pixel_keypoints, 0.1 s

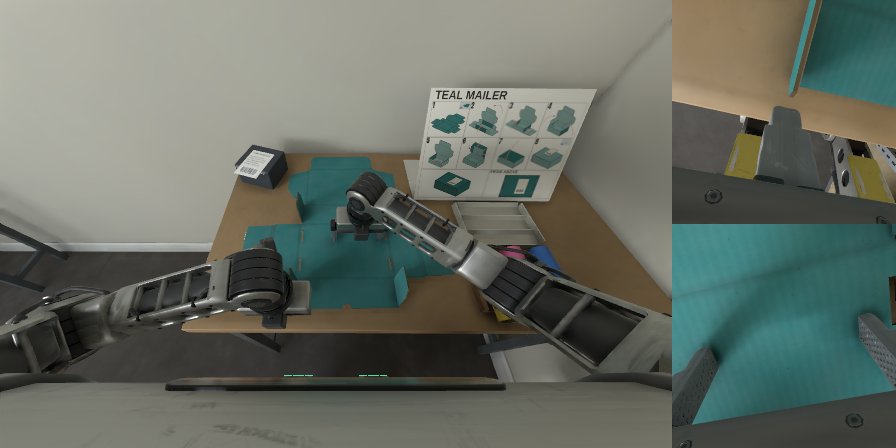R 58 34 610, 0 45 89, 100 0 0, 110. L -98 176 458, 0 52 85, 100 -1 1, 0. Base. Head 0 55. Camera 535, 0 -58 -82

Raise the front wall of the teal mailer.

R523491525495523521545522519 L438602507458624505446624505 B500500500
